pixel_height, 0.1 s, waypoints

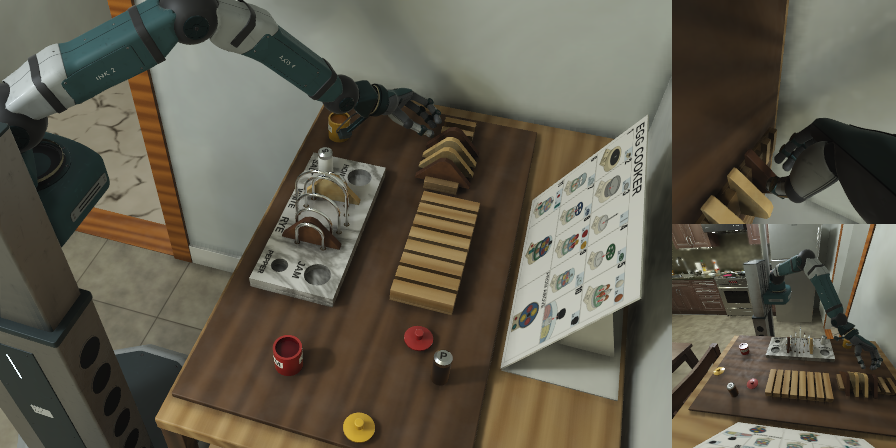R 199 991 1200, 79 54 -29, 34 1 94, 21, tips 15 29 125, 22 64 125, 4 64 125. Base. Camera 1066, 0 73 68, 100 0 0

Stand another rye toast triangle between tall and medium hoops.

R430126073500500500501t499500500i500500500m500500500 B500500500
